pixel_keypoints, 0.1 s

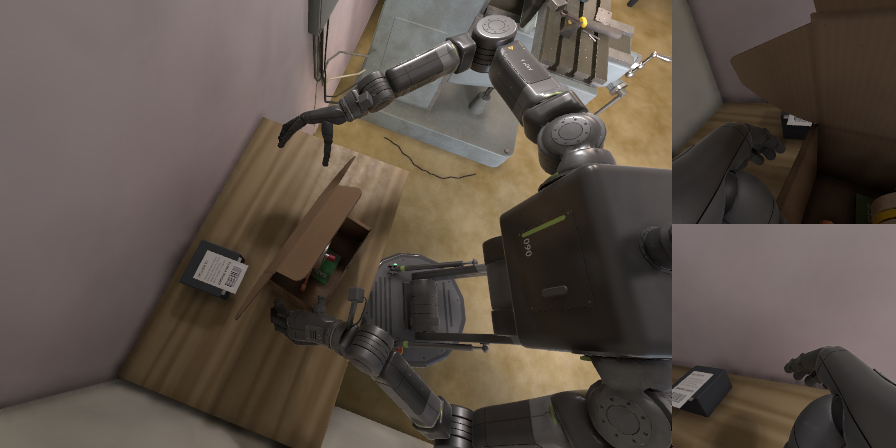R -80 -178 759, -39 84 37, -92 -38 -12, 96, tips 15 -12 123, 21 106 124, 4 106 125, -13 107 122, -28 104 102. L -87 185 722, -26 -21 94, 97 -7 25, 90, tips 15 6 124, 21 -99 125, 4 -99 125, -12 -100 121, -27 -99 105. Base. Camera 869, 10 -33 -94

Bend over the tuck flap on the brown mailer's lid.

R484324455486412458442381457t500500500i500500500m500500500l500500500 L468657444482609452437617454t500499500i500499500m500500500r500500500l500500500
